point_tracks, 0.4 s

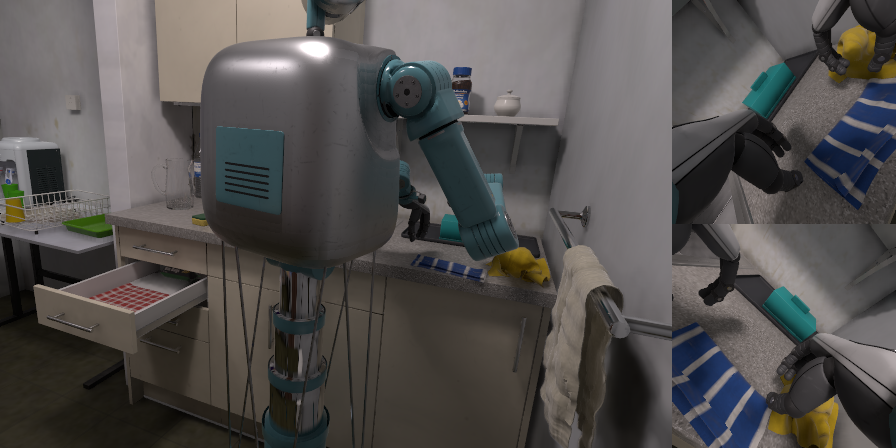R 407 61 1194, -2 95 30, 40 -27 88, 31, tips 16 26 123, 21 70 125, 4 73 125. L 252 37 1276, -3 96 27, -68 18 -71, 33, tips 15 -23 124, 21 -70 125, 4 -70 125. Base. Camera 706, 5 -97 -25
0: (480.4, 204.1, 1.157)
1: (474.2, 246.8, 1.171)
2: (475.9, 241.2, 1.216)
3: (0.016, 0.026, 0.123)
4: (0.021, 0.070, 0.125)
5: (0.004, 0.073, 0.125)
10: (419.3, 197.0, 1.243)
11: (411.4, 236.5, 1.257)
12: (420.5, 233.2, 1.294)
13: (0.015, -0.023, 0.124)
14: (0.021, -0.070, 0.125)
15: (0.004, -0.070, 0.125)
base: (0.000, 0.000, 0.000)

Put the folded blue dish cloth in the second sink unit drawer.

0: (482.8, 219.2, 1.160)
1: (476.6, 261.6, 1.172)
2: (478.0, 256.4, 1.214)
3: (0.015, 0.025, 0.124)
4: (0.021, 0.069, 0.125)
5: (0.004, 0.071, 0.125)
10: (426.0, 210.0, 1.243)
11: (418.1, 249.4, 1.257)
12: (426.6, 245.5, 1.295)
14: (0.021, -0.071, 0.125)
